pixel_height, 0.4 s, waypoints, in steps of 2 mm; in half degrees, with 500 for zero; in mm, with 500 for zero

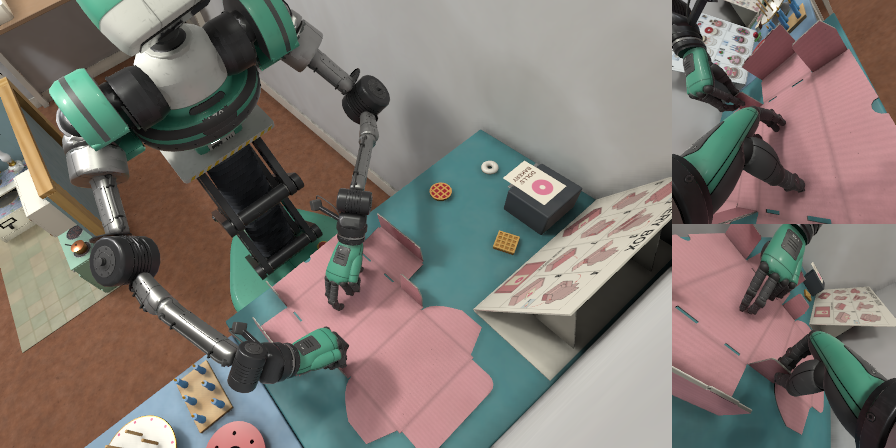R -153 838 238, 20 97 -13, 75 -7 66, 0, tips 15 39 124, 23 52 126, 6 52 124, -10 41 57, -21 41 52. L -126 877 419, 12 99 -9, 52 2 85, 89, tips 14 7 124, 23 -99 125, 6 -96 125, -10 -40 64, -21 -39 57. Camera 1633, -14 82 56, 98 17 0

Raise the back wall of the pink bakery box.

R324349404500500501500t502521491i497486494m500493496r500502499l500500500 L348287372501500500486t501497501i500502501m500498500r500499497l500499498
